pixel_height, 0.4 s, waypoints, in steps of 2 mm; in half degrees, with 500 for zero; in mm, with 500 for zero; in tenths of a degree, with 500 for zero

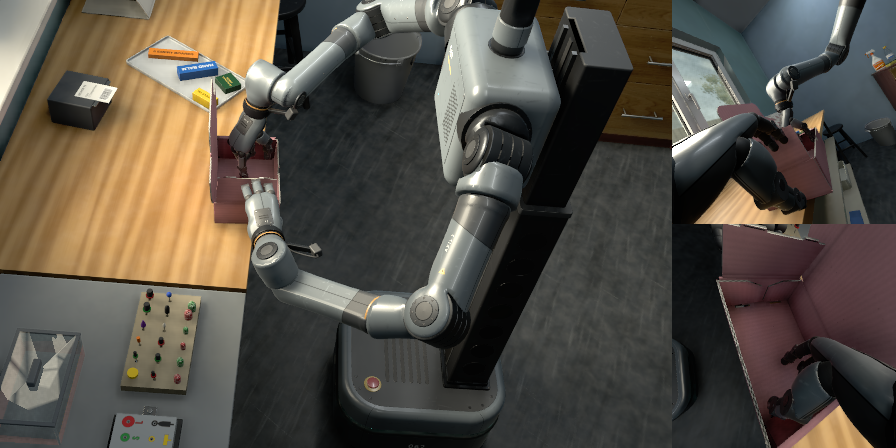R -40 1297 1350, 31 92 24, -72 39 -57, 29, tips 20 25 124, 28 98 125, 6 44 75, -13 40 67. L -12 1241 1139, -6 76 65, 27 64 -72, 72, tips 17 -3 124, 28 -92 125, 6 -90 125, -17 -91 121. Base. Camera 2095, 8 74 67, 99 -11 0

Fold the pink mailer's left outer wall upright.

R259163390505501493499t500500500i500499501m500500500r500500499 L263209426500500499499t500500500i500501500m500500500r500500499
